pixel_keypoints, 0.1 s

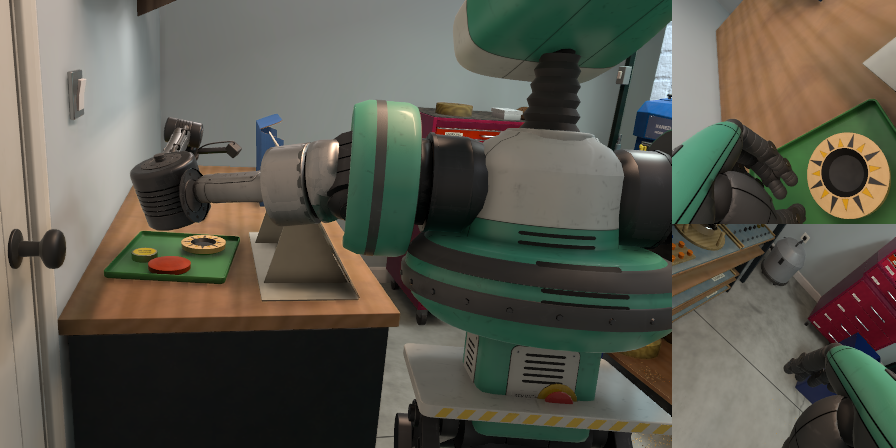R 530 28 1130, -2 95 30, -33 -29 90, 96, tips 15 -12 123, 21 105 125, 4 106 126, -13 107 122, -28 103 103. L -335 -22 1280, -14 96 26, 23 29 -93, 14, tips 15 -28 124, 21 -59 126, 4 -54 126, -13 -53 122, -28 -78 109. Base. Camera 1303, 8 -96 -28

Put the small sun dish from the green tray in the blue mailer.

R777431500789533502747508498t500500501i500501500r500500500l499502498 L353405500349486503350482497t500495500i500506500m500503500r500501500l500504500 B500500500
